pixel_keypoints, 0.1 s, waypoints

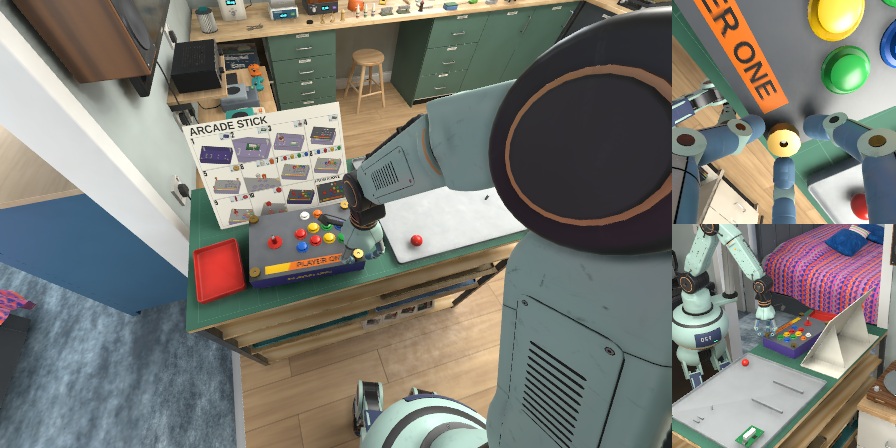R 59 75 670, 0 56 83, 71 -58 39, 35, tips 0 -25 147, 22 13 147, -22 12 147. Base. Camera 673, 0 -56 -83

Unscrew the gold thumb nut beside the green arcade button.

R525504500513539520530544481i500500500m500500500
